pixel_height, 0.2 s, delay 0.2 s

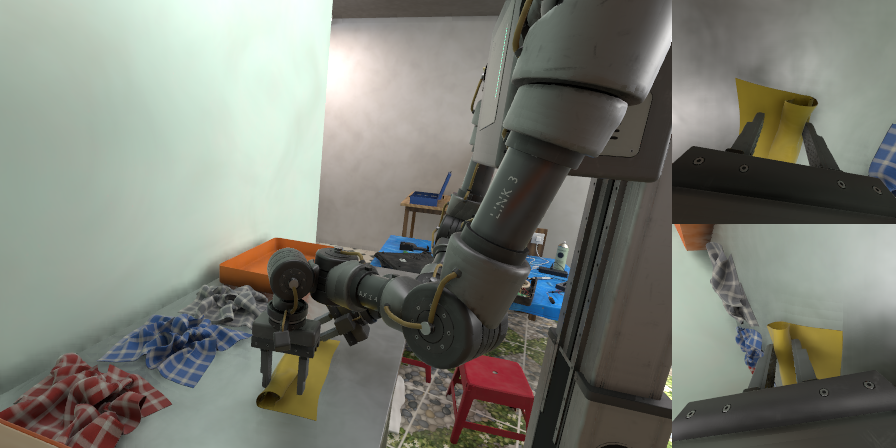R -20 426 754, -80 58 17, 56 82 -12, 23. L -60 425 573, 0 100 0, -98 0 20, 54. Base. Camera 452, 2 21 98, 100 -8 0

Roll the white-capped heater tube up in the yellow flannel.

R312331030500500500515 L283381027500500500497 B500500500
